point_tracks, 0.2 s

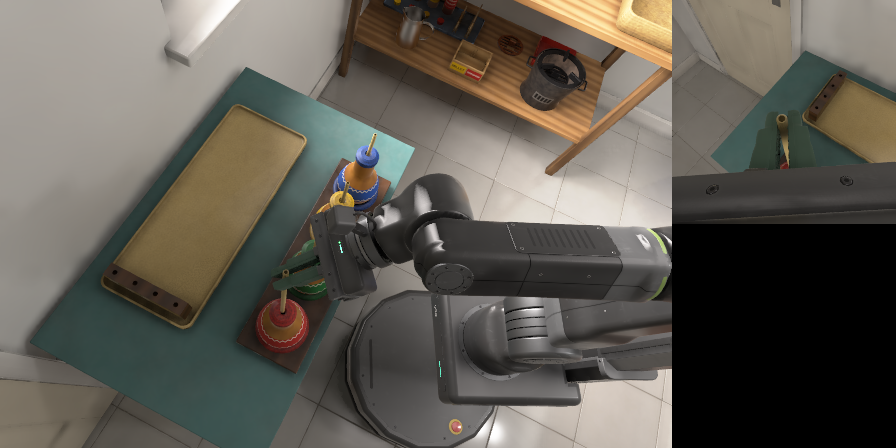R -72 73 574, -84 37 39, -24 -91 35, 7. Base. Camera 991, 13 -38 -91
0: (358.4, 245.7, 0.527)
1: (284.0, 286.3, 0.570)
2: (280.2, 267.6, 0.579)
base: (0.000, 0.000, 0.000)

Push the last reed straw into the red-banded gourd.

0: (357.9, 246.5, 0.530)
1: (283.7, 285.8, 0.573)
2: (280.3, 269.1, 0.582)
base: (0.000, 0.000, -0.001)
